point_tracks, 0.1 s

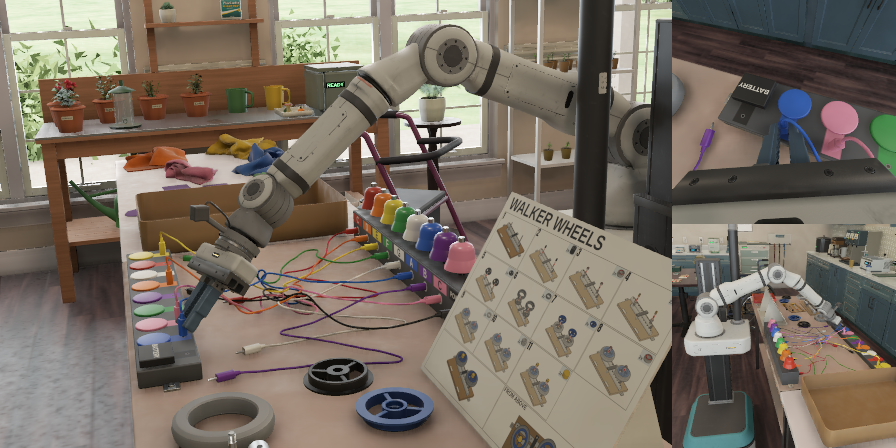R -226 149 1241, -51 82 -24, -64 -18 75, 11. Base. Camera 1302, -4 -97 -26
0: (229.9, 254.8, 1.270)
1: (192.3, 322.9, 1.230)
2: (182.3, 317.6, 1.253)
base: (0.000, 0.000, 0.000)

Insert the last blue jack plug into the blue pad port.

0: (229.4, 263.5, 1.273)
1: (191.4, 331.6, 1.238)
2: (184.9, 328.1, 1.253)
